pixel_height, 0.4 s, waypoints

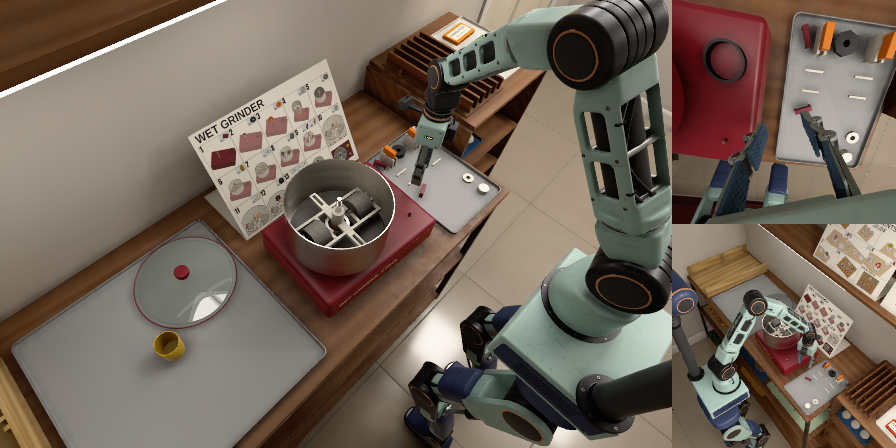R 250 787 680, 2 100 -2, 40 1 92, 55. Base. Camera 926, 3 84 54, 100 -4 0

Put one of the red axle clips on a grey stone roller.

R428176075501496502500 B500500500
